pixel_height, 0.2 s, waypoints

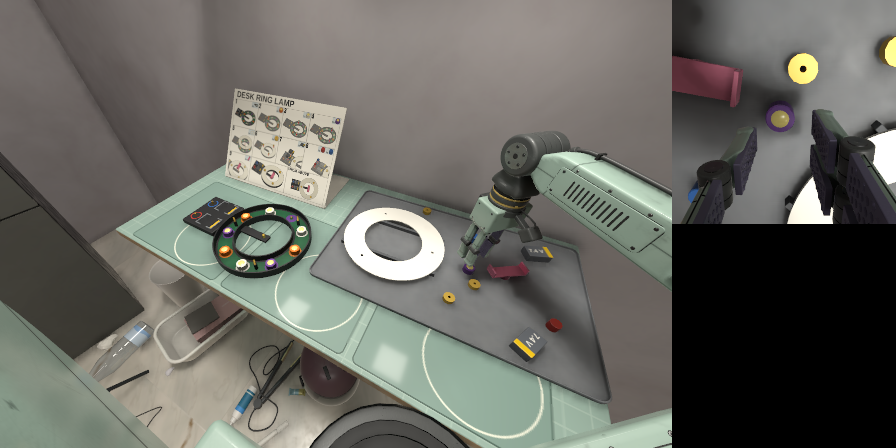R 323 447 386, -1 100 0, -96 -1 -28, 38. Base. Head 28 43. Camera 520, 0 68 73, 100 0 0

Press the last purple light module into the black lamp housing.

R477252070500501499500 B500500500
